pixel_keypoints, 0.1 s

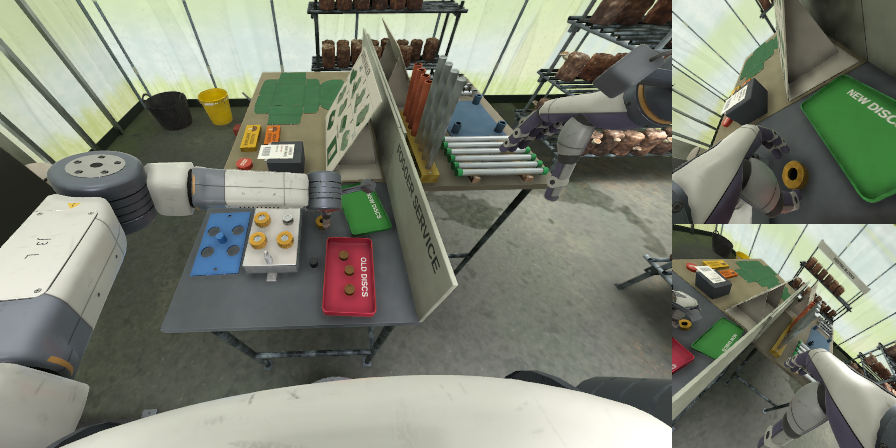R 307 -91 382, 0 61 79, -10 -78 61, 96, tips 15 -12 123, 21 106 124, 4 106 125, -13 107 122, -28 104 102. L -38 -23 674, 0 61 79, 27 76 -59, 53, tips 15 -13 124, 24 -81 125, 6 -81 125, -10 -40 66, -21 -39 60. Base. Head -6 52. Camera 556, 0 -61 -79

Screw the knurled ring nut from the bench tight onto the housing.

R754294500 L483440504489500507484475500t500495500i500505500m500505500r500500500l500500500 B500500500
